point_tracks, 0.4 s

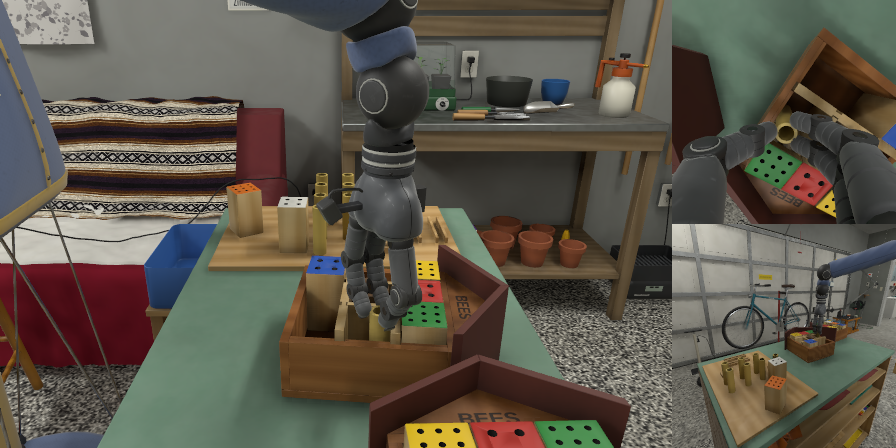R 56 103 679, -1 92 39, -41 -36 84, 14, tips 0 -19 176, 15 16 177, -15 19 178. Base. Camera 1319, 0 -92 -38
0: (384.4, 216.3, 0.632)
1: (386.2, 312.2, 0.665)
2: (373.2, 298.7, 0.694)
3: (0.000, -0.019, 0.176)
4: (0.015, 0.016, 0.177)
5: (-0.015, 0.019, 0.178)
base: (0.000, 0.000, 0.000)

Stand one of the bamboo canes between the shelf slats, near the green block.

0: (384.5, 216.5, 0.632)
1: (387.7, 313.9, 0.662)
2: (371.9, 297.5, 0.697)
3: (0.000, -0.024, 0.176)
4: (0.015, 0.020, 0.178)
5: (-0.015, 0.023, 0.178)
